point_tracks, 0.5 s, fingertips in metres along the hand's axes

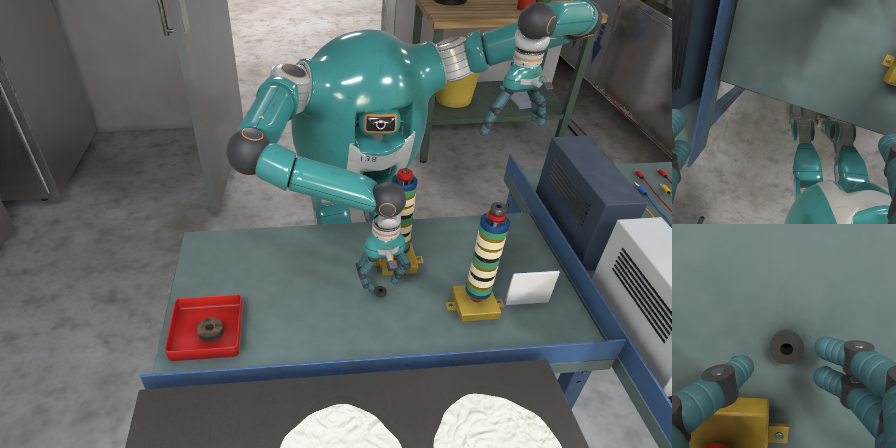R 107 131 1196, 0 77 64, -98 13 -14, 41, tips 0 -30 146, 12 29 147, -12 28 147. L 413 -235 1203, 1 77 63, -93 23 -27, 126, tips 0 75 145, 12 -74 146, -12 -74 146. Base. Camera 913, -1 -77 -64
0: (384.1, 240.7, 1.119)
1: (393.9, 277.4, 1.200)
2: (368.4, 281.1, 1.191)
3 thumb: (0.000, -0.030, 0.146)
4 index: (0.012, 0.029, 0.147)
5 middle: (-0.012, 0.028, 0.147)
10: (523.0, 73.3, 1.127)
11: (484.7, 128.0, 1.184)
12: (537.3, 117.0, 1.223)
13 thumb: (0.000, 0.075, 0.145)
14 index: (0.012, -0.074, 0.146)
15 middle: (-0.012, -0.074, 0.146)
base: (0.000, 0.000, 0.000)

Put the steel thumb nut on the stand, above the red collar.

0: (383.1, 247.9, 1.133)
1: (391.9, 283.8, 1.214)
2: (368.6, 287.2, 1.206)
3 thumb: (0.000, -0.028, 0.145)
4 index: (0.012, 0.027, 0.148)
10: (523.0, 73.5, 1.127)
11: (484.6, 128.2, 1.184)
12: (537.2, 117.2, 1.223)
14 index: (0.012, -0.074, 0.147)
15 middle: (-0.012, -0.074, 0.147)
